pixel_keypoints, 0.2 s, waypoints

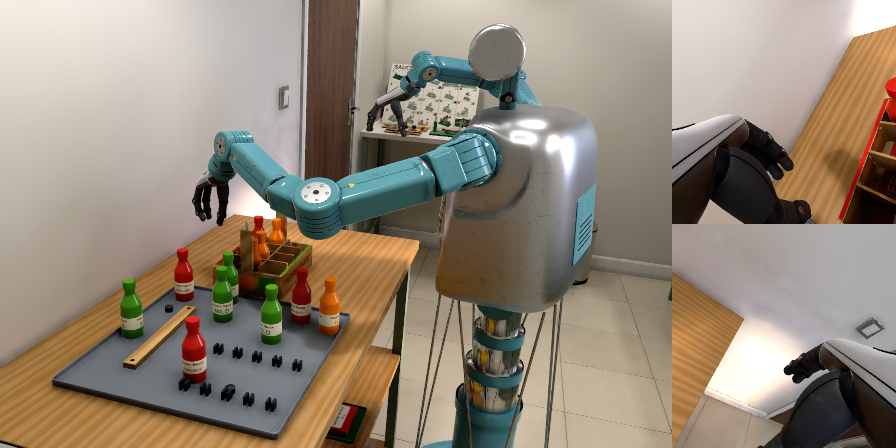R 153 -285 1837, -4 94 33, -83 -22 51, 96, tips 15 -12 123, 21 106 124, 4 106 125. L -295 -16 1456, -4 94 33, 73 26 -64, 36, tips 15 -22 124, 21 -72 125, 4 -73 125. Base. Camera 664, 4 -94 -33

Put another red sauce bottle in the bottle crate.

R552299500 L360425469370504469353494470t500500500i500500500m500500500
